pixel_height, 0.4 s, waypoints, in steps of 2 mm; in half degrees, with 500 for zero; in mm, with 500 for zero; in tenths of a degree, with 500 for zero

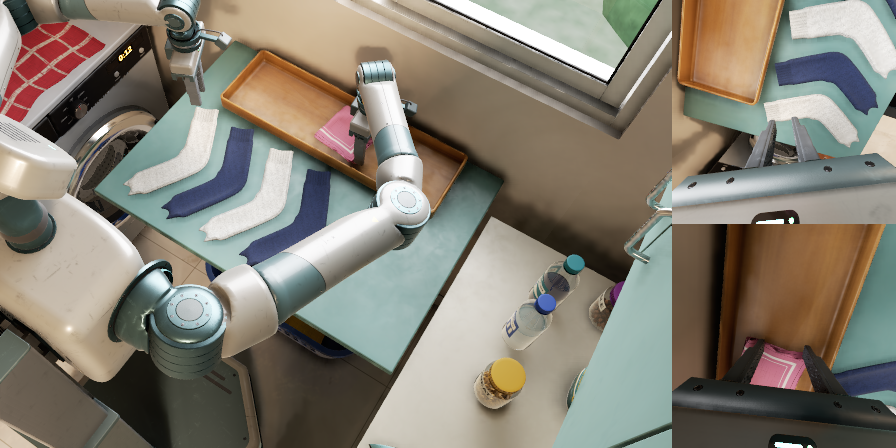R 140 1321 908, 2 100 2, -46 3 -89, 71. L -258 1214 970, 0 100 0, -10 0 -99, 29. Base. Camera 2205, 4 88 47, 100 -5 0

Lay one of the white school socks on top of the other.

R366140458500500500500 L196093496500500500500 B500500500
